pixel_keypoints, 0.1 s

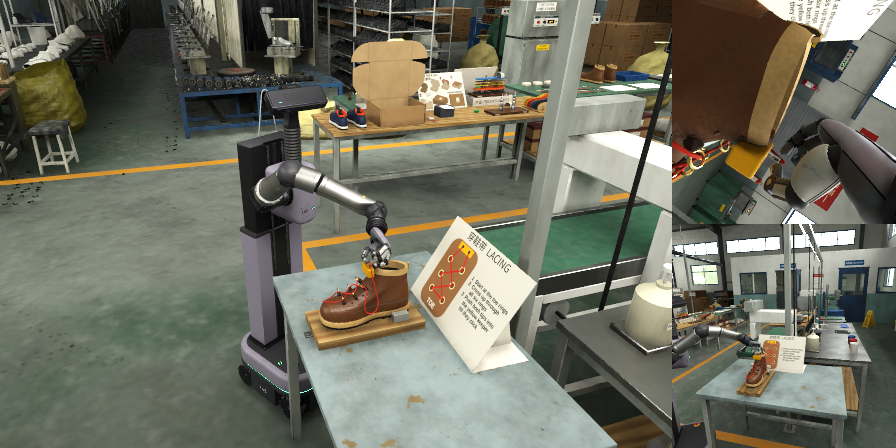R 96 117 1443, -60 68 -42, 75 29 -60, 7, tips 15 26 91, 15 53 92, 5 36 60, -8 34 56. Base. Camera 968, -1 -90 -44

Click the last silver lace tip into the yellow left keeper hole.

R555516500527556502537562498t500500500i500500500m500500502r500500500 B500500500
